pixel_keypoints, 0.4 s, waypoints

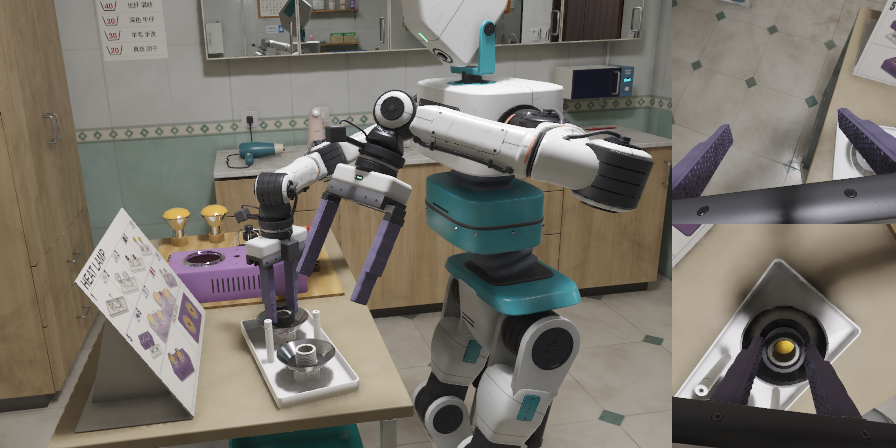R -111 178 1300, 3 95 31, 64 -26 73, 50. L -6 82 922, -37 93 -1, -58 -22 79, 128. Base. Camera 625, -4 -95 -30

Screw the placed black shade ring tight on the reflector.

R442547500431631517460627482 L525468500 B500500500
